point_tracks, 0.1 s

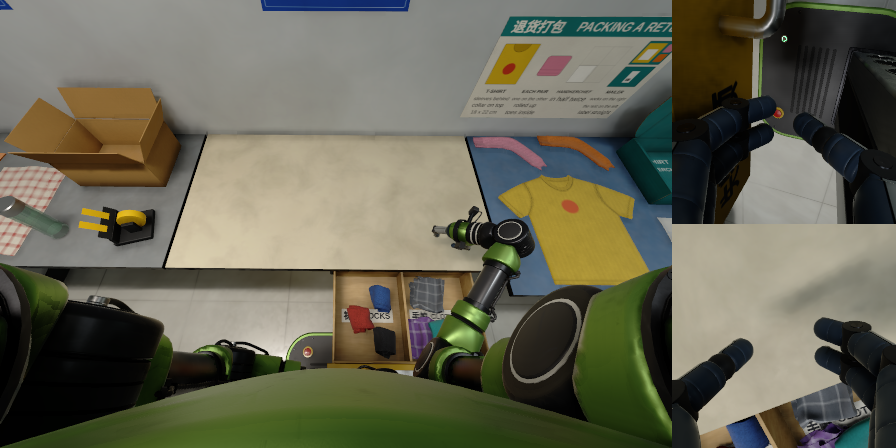R 356 46 858, 0 17 99, 92 39 -7, 44, tips 0 -31 145, 12 30 147, -12 30 146. L 109 493 791, 0 24 97, 0 97 -24, 13, tips 0 16 146, 12 -14 146, -12 -14 147. Base. Head 0 62. Camera 1665, 0 -47 -88
0: (463.6, 232.2, 0.740)
1: (436.5, 233.4, 0.860)
2: (455.3, 241.2, 0.856)
3: (0.000, -0.031, 0.145)
4: (0.012, 0.030, 0.147)
5: (-0.012, 0.030, 0.146)
10: (378.2, 406.8, 0.674)
11: (372.0, 395.6, 0.787)
12: (371.6, 383.2, 0.795)
13: (0.000, 0.016, 0.146)
14: (0.012, -0.014, 0.146)
15: (-0.012, -0.014, 0.147)
base: (0.000, 0.000, 0.000)
head: (0.000, 1.084)

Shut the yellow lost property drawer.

0: (463.6, 232.1, 0.740)
1: (436.5, 233.4, 0.860)
2: (455.3, 241.2, 0.856)
3: (0.000, -0.032, 0.145)
4: (0.012, 0.030, 0.146)
10: (378.3, 405.8, 0.676)
11: (372.1, 394.7, 0.788)
12: (371.7, 382.3, 0.796)
13: (0.000, 0.016, 0.145)
14: (0.012, -0.015, 0.146)
15: (-0.012, -0.015, 0.146)
head: (0.003, 1.083)
